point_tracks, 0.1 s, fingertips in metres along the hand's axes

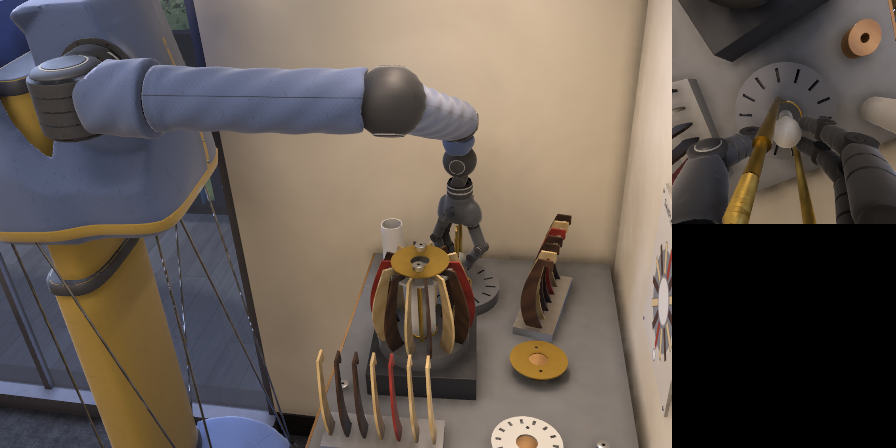R 306 82 1698, 9 86 50, -73 -28 62, 30, tips 0 -26 176, 15 28 178, -15 27 178. Base. Camera 1071, -10 -86 -51
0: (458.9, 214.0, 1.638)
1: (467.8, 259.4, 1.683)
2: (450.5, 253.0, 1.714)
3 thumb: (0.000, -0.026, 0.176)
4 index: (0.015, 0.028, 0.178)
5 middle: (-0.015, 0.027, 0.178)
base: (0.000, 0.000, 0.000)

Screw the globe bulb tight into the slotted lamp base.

0: (459.0, 214.1, 1.638)
1: (468.4, 259.6, 1.682)
2: (450.2, 252.9, 1.715)
3 thumb: (0.000, -0.028, 0.176)
4 index: (0.015, 0.030, 0.178)
5 middle: (-0.015, 0.029, 0.178)
